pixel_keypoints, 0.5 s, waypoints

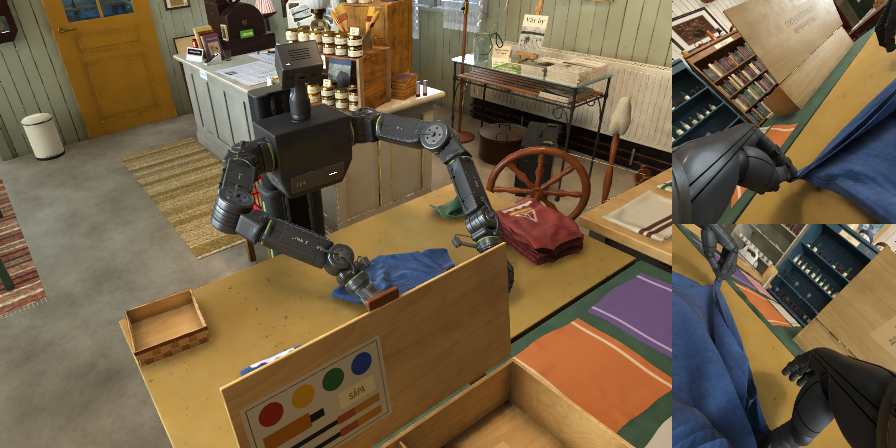R 131 247 1248, 28 90 33, 69 5 -72, 77, tips 17 -9 101, 17 81 105, 3 81 105, -11 81 102, -23 80 90. L 405 182 1296, 10 98 14, -5 -14 99, 0, tips 10 -41 103, 18 -38 104, 3 -44 106, -11 -38 102, -23 -40 92. Base. Camera 888, -8 -85 -52

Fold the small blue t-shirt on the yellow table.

R534573477530632480563643474t500499500i500500499m500500500r500500500l500501500 L654536499656603500659606500t509467475i497519488m502513492r500499500 B500500500
